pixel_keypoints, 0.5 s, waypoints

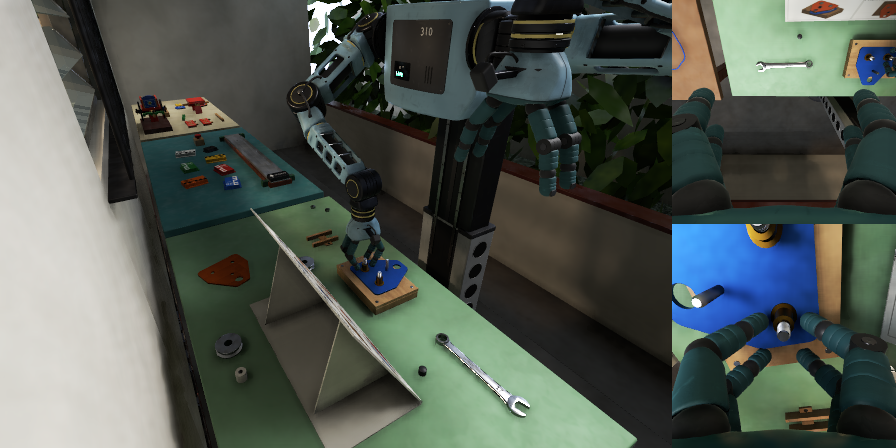R 71 97 953, 3 86 50, -95 19 -27, 26, tips 19 -20 131, 19 21 131, -19 20 131, -19 -20 131. L 225 -78 458, 2 86 50, -48 -43 76, 112, tips 19 66 131, 19 -66 131, -19 -66 131, -19 66 131. Base. Camera 620, -2 -86 -50

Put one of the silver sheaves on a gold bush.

R523470477529528478516532480t500500500i500500500m500501500r500499500 L695259500 B500500500
